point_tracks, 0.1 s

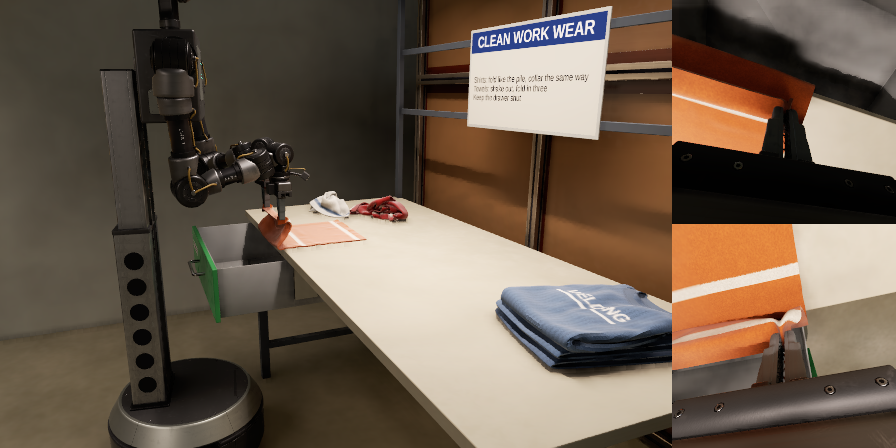R -183 -27 1801, 1 97 25, 36 23 -90, 4. L -259 -75 1995, 2 97 24, -44 -21 87, 4. Base. Camera 1340, -1 -97 -24
0: (279.2, 179.4, 1.770)
1: (279.5, 214.1, 1.811)
2: (281.5, 215.6, 1.790)
10: (263.7, 170.7, 1.966)
11: (264.2, 202.3, 2.005)
12: (266.3, 203.4, 1.984)
base: (0.000, 0.000, 0.000)

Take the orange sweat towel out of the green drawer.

0: (286.9, 181.9, 1.784)
1: (284.5, 216.6, 1.819)
2: (286.1, 217.9, 1.801)
10: (270.9, 173.3, 1.979)
11: (268.6, 204.7, 2.014)
12: (270.4, 205.8, 1.997)
